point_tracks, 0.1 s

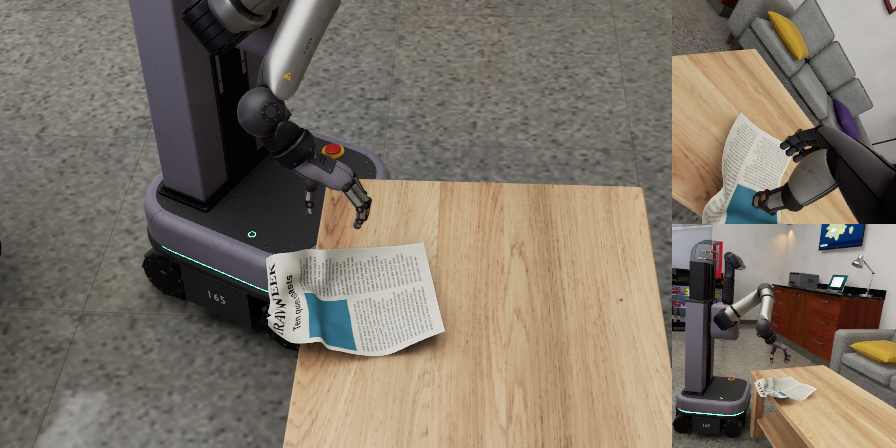R 0 -18 1683, 4 78 62, 98 10 -20, 60, tips 13 3 105, 18 76 105, 4 76 105, -11 76 102. Camera 1699, -5 -74 -67
0: (331.4, 144.8, 1.609)
1: (309.2, 208.2, 1.691)
2: (361.2, 213.5, 1.675)
3: (0.013, 0.003, 0.105)
4: (0.018, 0.076, 0.105)
5: (0.004, 0.076, 0.105)
6: (-0.011, 0.076, 0.102)

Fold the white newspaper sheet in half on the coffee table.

0: (335.4, 152.1, 1.606)
1: (306.2, 216.3, 1.687)
2: (372.6, 219.5, 1.673)
3: (0.013, -0.011, 0.104)
4: (0.018, 0.087, 0.105)
5: (0.004, 0.090, 0.105)
6: (-0.011, 0.088, 0.102)
